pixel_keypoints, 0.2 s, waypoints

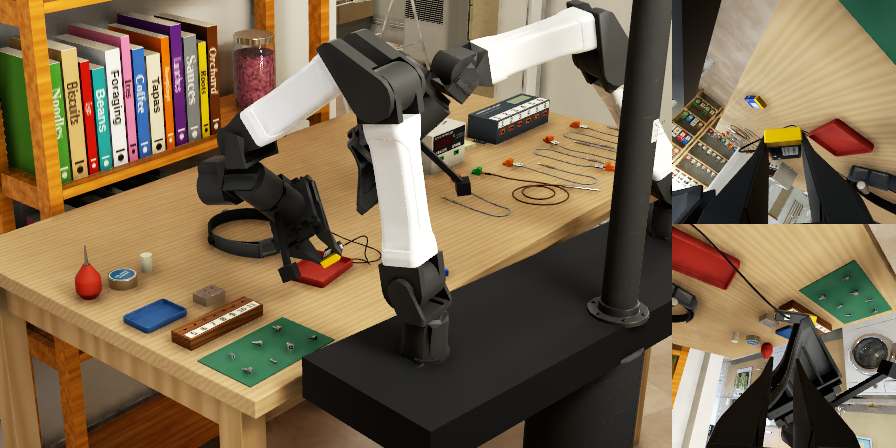R 43 -29 1705, -71 65 29, -1 39 -92, 19. L -12 48 1709, 53 40 75, -82 49 31, 29. Camera 830, 0 -92 -40

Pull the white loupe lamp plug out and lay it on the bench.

R584400502 L450490493486546493507519496
